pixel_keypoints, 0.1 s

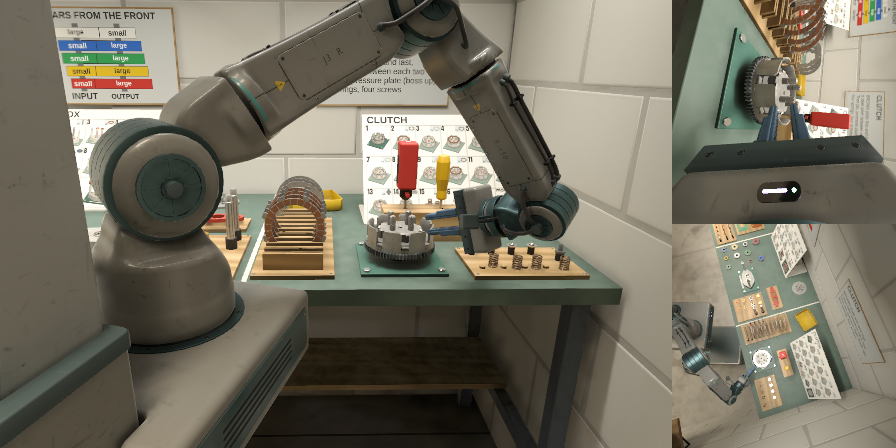R 186 0 887, -60 8 80, -20 -98 -5, 18. Base. Camera 1155, 1 -95 -31

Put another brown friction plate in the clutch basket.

R648470500600510497594482502 B500500500
